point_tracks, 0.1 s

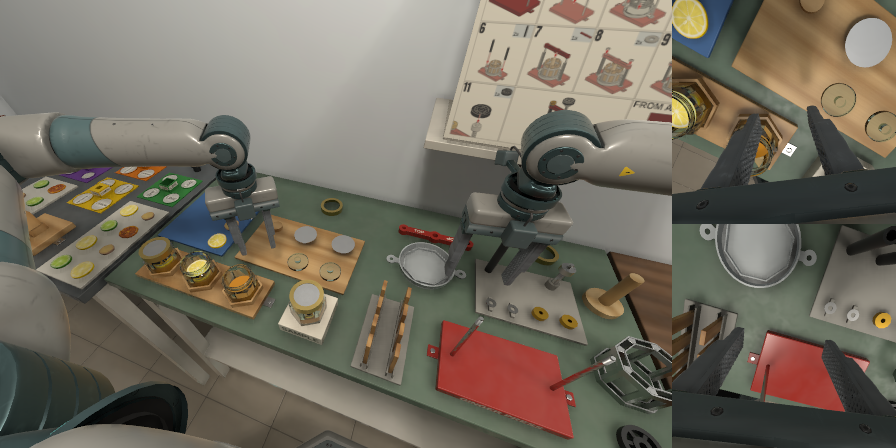R 268 90 513, 0 70 71, 98 14 -14, 93. L -182 49 634, 0 71 71, 95 -23 23, 55. Base. Head 20 45. Camera 586, 0 -70 -71
0: (505.5, 226.7, 0.428)
1: (446.2, 266.3, 0.521)
2: (509.6, 276.0, 0.505)
10: (244.8, 205.0, 0.549)
11: (272.7, 240.1, 0.643)
12: (240.2, 247.9, 0.625)
base: (0.000, 0.000, 0.000)
head: (0.348, 0.785)

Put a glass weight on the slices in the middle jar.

0: (505.6, 226.8, 0.427)
1: (446.1, 266.3, 0.520)
2: (509.5, 276.1, 0.505)
10: (275.4, 206.8, 0.568)
11: (298.1, 240.4, 0.661)
12: (268.5, 248.0, 0.645)
